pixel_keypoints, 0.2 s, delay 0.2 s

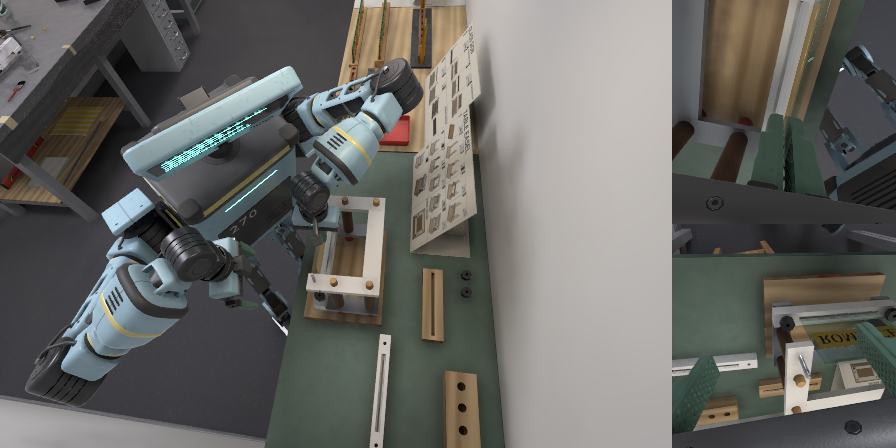R -189 121 785, 28 34 90, -13 -91 38, 110. L -40 35 968, 9 52 85, -99 -6 15, 4. Base. Camera 1084, -9 -52 -85

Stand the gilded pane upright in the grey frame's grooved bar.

R383561500 L480484508482519506488520507 B500500500
